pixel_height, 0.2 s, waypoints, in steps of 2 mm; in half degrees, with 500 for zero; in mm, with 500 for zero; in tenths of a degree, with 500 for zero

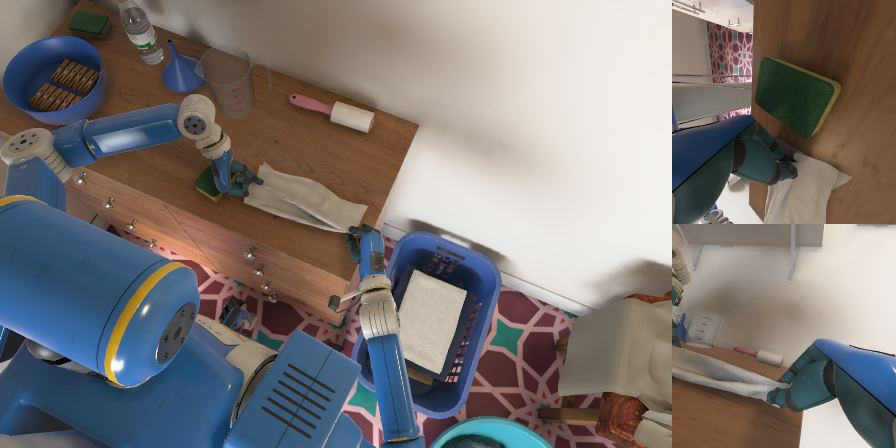R 56 959 360, -36 65 67, 32 -59 74, 0, tips 18 36 126, 17 51 125, 6 45 63. L -170 964 481, 74 67 8, 39 -53 76, 0, tips 15 -40 125, 17 -52 126, 6 -45 64. Base. Camera 1791, 2 93 37, 100 -2 0

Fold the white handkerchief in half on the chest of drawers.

R352231416500500500548t497459499i499548500m500497509 L256183413t501510499i499488500m500502507 B500500500
